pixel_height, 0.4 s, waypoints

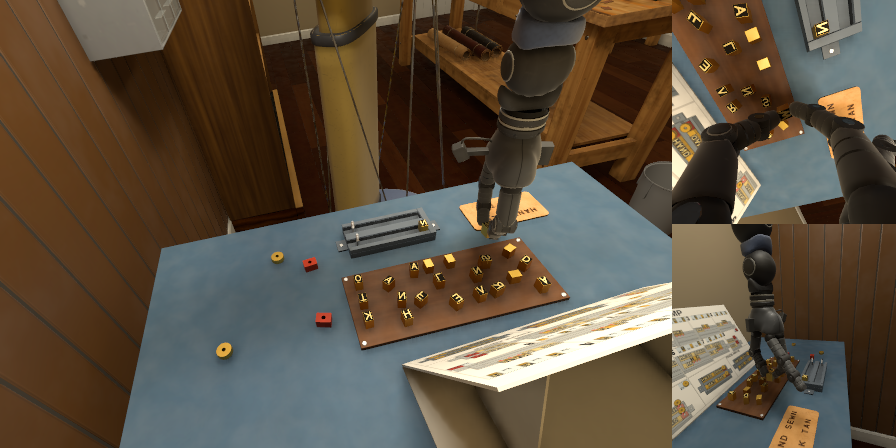R 228 442 455, 0 100 0, 19 0 98, 64, tips 0 -16 176, 15 16 178, -15 125 157. Base. Camera 528, -7 68 73, 100 10 0

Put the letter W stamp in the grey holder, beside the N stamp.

R441206094500506500485t500508497i500488495m500501499 B500500500
